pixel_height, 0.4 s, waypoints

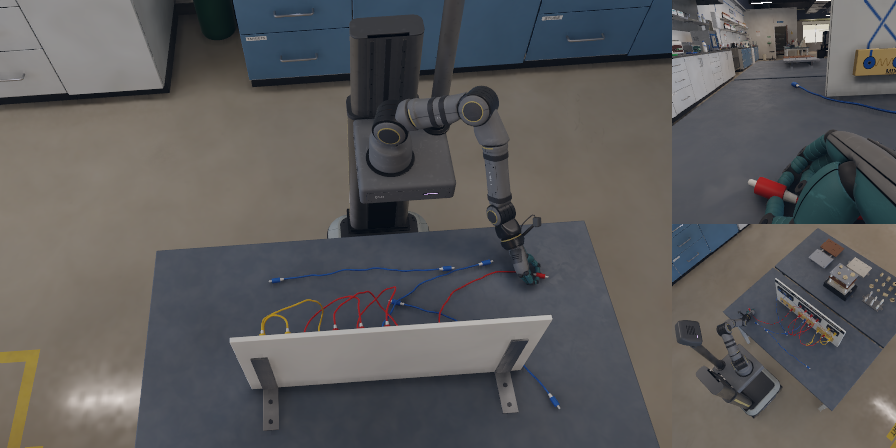R 517 1575 816, 70 68 -22, -31 0 -95, 4, tips 15 25 91, 16 46 92, 5 37 60. Base. Camera 1574, -3 84 54, 100 3 0

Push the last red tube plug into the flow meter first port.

R541270040500499500496t500507497i502493496m500500497 B500500500
